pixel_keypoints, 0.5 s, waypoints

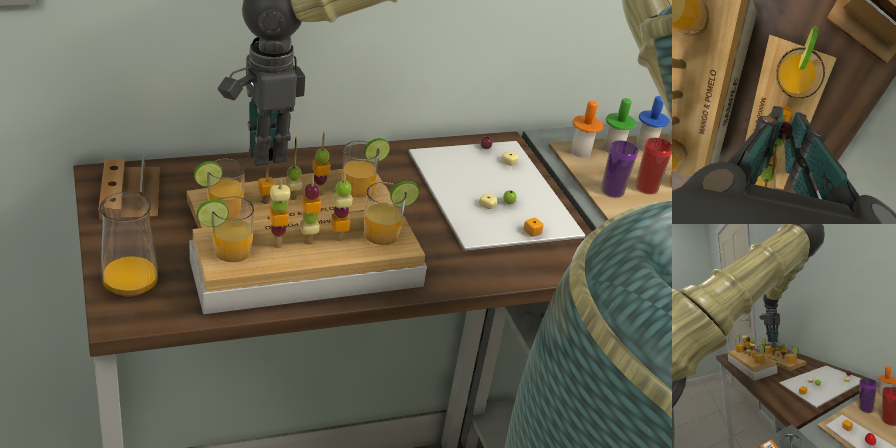R -104 -116 1552, -7 80 59, -34 -58 74, 15. Base. Camera 955, 7 -80 -59

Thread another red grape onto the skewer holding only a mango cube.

R433325519433431519429417516 B500500500
